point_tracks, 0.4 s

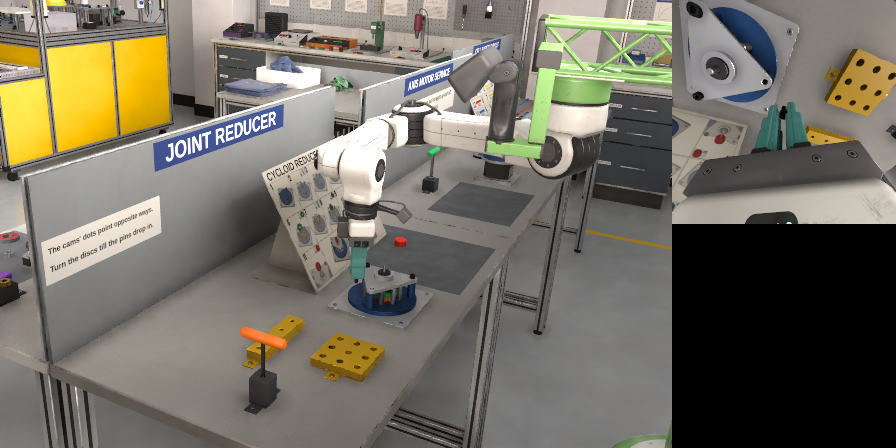R 45 97 1417, -4 93 36, 4 37 -93, 12. Base. Camera 1570, 4 -93 -36
0: (359.9, 215.6, 1.373)
1: (356.0, 266.3, 1.432)
2: (357.1, 272.9, 1.402)
base: (0.000, 0.000, 0.000)

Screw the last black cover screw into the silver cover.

0: (374.8, 216.6, 1.400)
1: (368.1, 267.9, 1.451)
2: (374.3, 271.4, 1.436)
